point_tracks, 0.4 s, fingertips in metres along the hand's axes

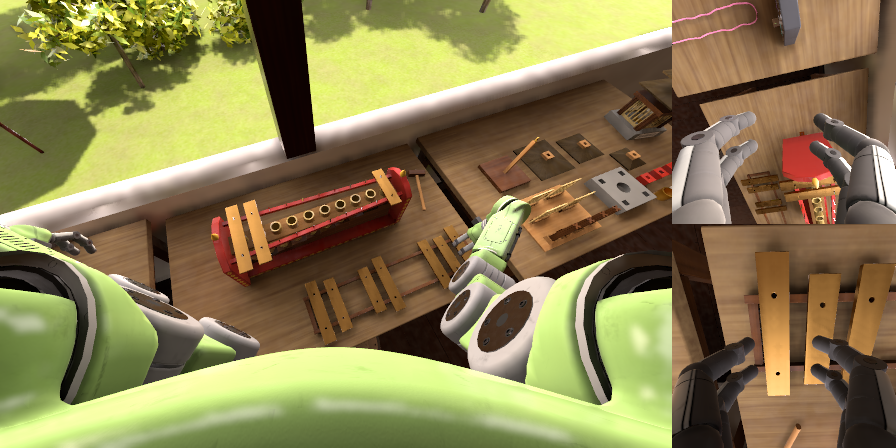R 498 81 918, -1 46 89, -93 33 -18, 64, tips 18 -40 147, 18 40 146, -18 40 146, -18 -40 147. L -599 99 556, 0 45 89, -15 -88 45, 64, tips 18 40 147, 18 -39 146, -18 -39 146, -18 40 146. Base. Head 0 63. Camera 928, 0 -45 -89
0: (484.0, 230.7, 0.811)
1: (475.4, 240.6, 0.925)
2: (457.2, 248.2, 0.910)
3 thumb: (0.018, -0.040, 0.147)
4 index: (0.018, 0.040, 0.146)
5 middle: (-0.018, 0.040, 0.146)
6 ring: (-0.018, -0.040, 0.147)
10: (12.7, 246.9, 0.449)
11: (80.4, 249.0, 0.575)
12: (68.1, 284.2, 0.537)
13 thumb: (0.018, 0.040, 0.147)
14 index: (0.018, -0.039, 0.146)
15 middle: (-0.018, -0.039, 0.146)
16 ring: (-0.018, 0.040, 0.146)
base: (0.000, 0.000, 0.000)
head: (0.000, 1.099)

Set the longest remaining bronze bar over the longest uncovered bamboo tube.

0: (483.2, 233.7, 0.834)
1: (475.3, 242.8, 0.948)
2: (457.3, 250.4, 0.934)
4 index: (0.018, 0.039, 0.146)
10: (12.8, 246.9, 0.449)
11: (80.5, 248.9, 0.575)
12: (68.2, 284.2, 0.537)
13 thumb: (0.018, 0.041, 0.147)
14 index: (0.018, -0.040, 0.147)
15 middle: (-0.018, -0.040, 0.147)
16 ring: (-0.018, 0.040, 0.147)
